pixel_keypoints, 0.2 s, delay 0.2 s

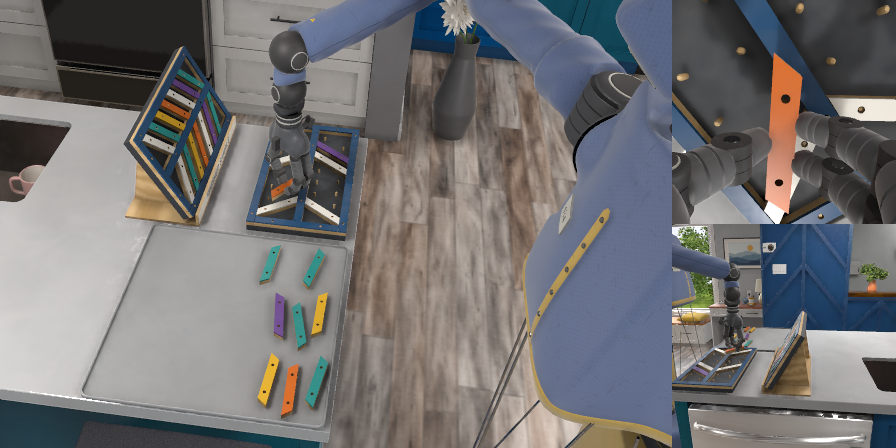R -117 -103 1812, -5 74 67, 73 49 -48, 14, tips 0 -20 176, 15 17 178, -15 16 178. Base. Camera 2149, 6 -74 -67

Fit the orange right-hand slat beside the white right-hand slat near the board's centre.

R450349537448403534453410537t500514495i500491496m500490496 B500500500
